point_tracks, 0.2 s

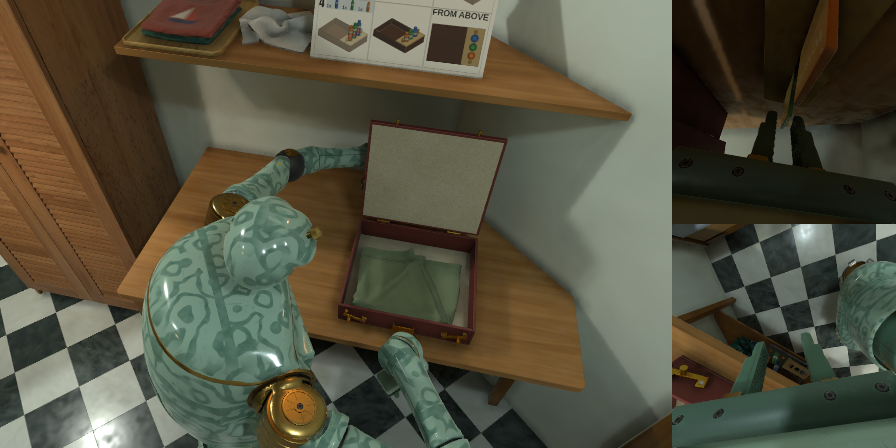R 165 394 1141, 15 59 79, -86 48 -19, 41. L 246 -88 1579, 67 61 43, 23 -72 65, 18. Base. Camera 1184, 1 -66 -75
0: (401.3, 368.5, 1.047)
1: (413.7, 379.0, 1.147)
2: (392.9, 392.7, 1.136)
10: (386.1, 173.5, 1.528)
11: (409.1, 192.9, 1.592)
12: (407.6, 200.7, 1.567)
base: (0.000, 0.000, 0.000)

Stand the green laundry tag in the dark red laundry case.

0: (401.3, 368.5, 1.047)
1: (413.7, 379.1, 1.147)
2: (392.9, 392.7, 1.136)
10: (386.1, 173.4, 1.527)
11: (409.1, 193.2, 1.590)
12: (407.7, 200.3, 1.568)
